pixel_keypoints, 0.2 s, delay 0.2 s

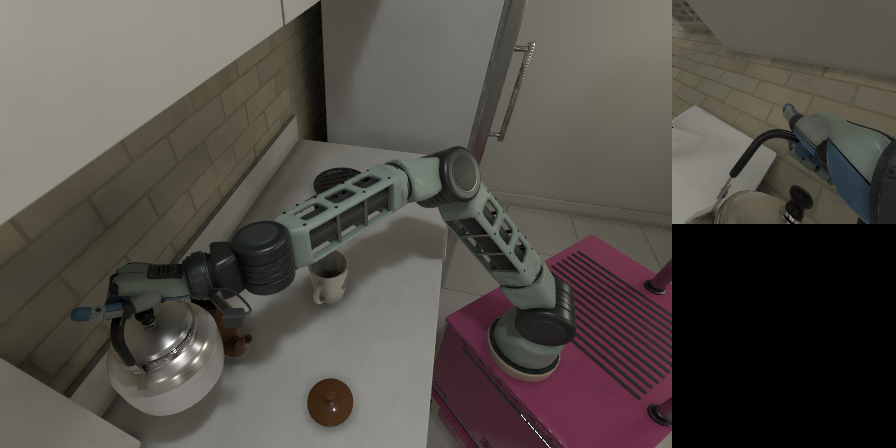R -293 132 450, -68 72 11, -65 -53 -55, 0, tips 46 84 65, 19 33 49, 5 34 44, -10 32 39, -23 30 41. Camera 700, -3 -73 -68

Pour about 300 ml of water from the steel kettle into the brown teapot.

R335543503285647506269637506t500500500i500500500m500502500r500501499l500500500
